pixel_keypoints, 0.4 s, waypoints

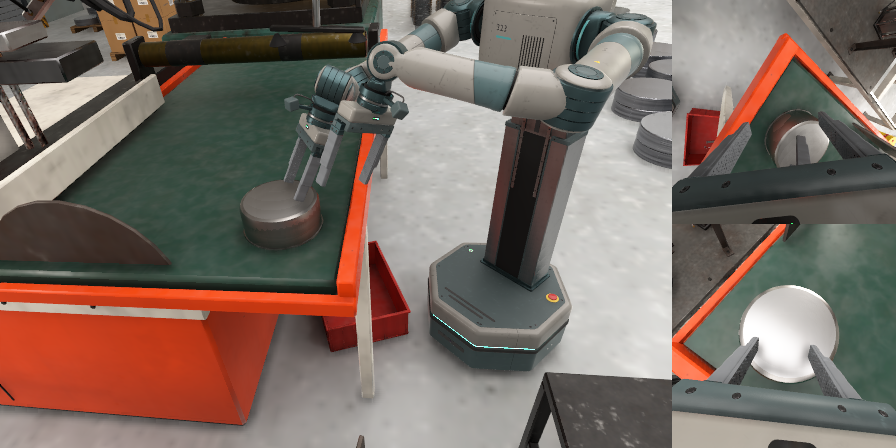R -101 -92 1062, -37 83 41, -34 -53 78, 85. L 18 -100 949, -32 82 48, -75 10 -65, 115. Camera 1612, -8 -80 -60

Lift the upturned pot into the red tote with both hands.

R457359494447442499450410516 L517369503479448515523434512
